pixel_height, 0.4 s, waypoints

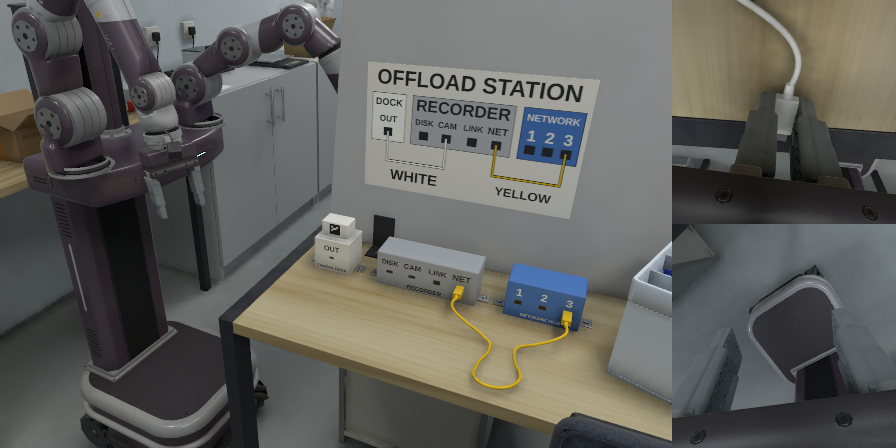R -309 437 964, 11 99 -3, -77 7 -63, 70. L 64 571 1277, -5 100 3, -51 0 -86, 16. Base. Camera 588, 0 44 90, 100 0 0

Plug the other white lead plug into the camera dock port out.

R224190134499450499524 L362176059493550488485 B500500500
